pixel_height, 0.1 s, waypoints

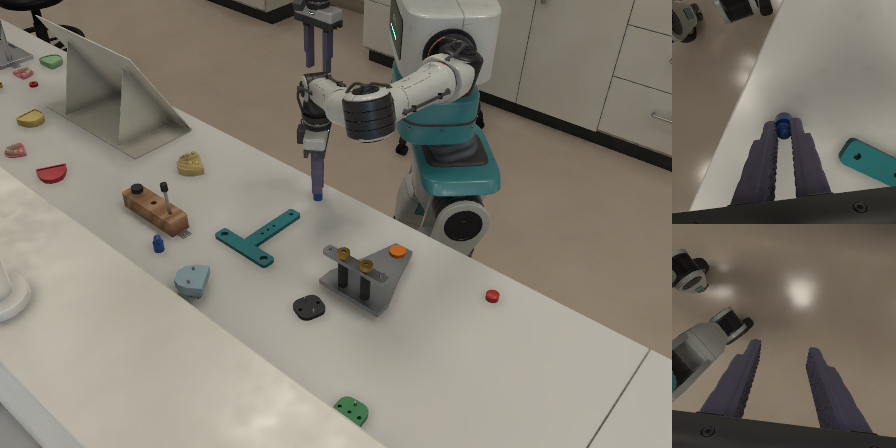R -40 797 1681, 0 100 0, -75 0 66, 49. L -35 927 1305, 0 100 0, -10 0 -100, 15. Base. Camera 966, 1 62 78, 100 -1 0

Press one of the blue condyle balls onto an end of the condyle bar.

R318065168 L317178060499500499486 B500500500
